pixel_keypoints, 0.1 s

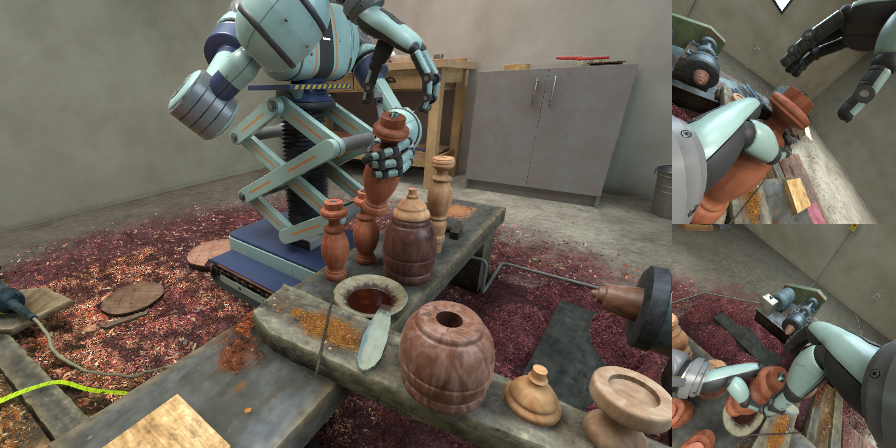R 102 -211 562, -1 86 50, 89 24 -38, 90, tips 15 -6 124, 21 99 125, 4 100 125, -13 99 122. L 61 -116 590, -70 45 -55, -70 -27 66, 0, tips 15 -43 123, 21 -55 122, 5 -51 116, -12 -57 120. Camera 722, -3 -92 -38

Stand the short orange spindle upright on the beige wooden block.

R567192500531311502589321501t500503500i500496500m500496500r500497500 L571370499527400503538403497t501485495i500505498m500502499r500504499
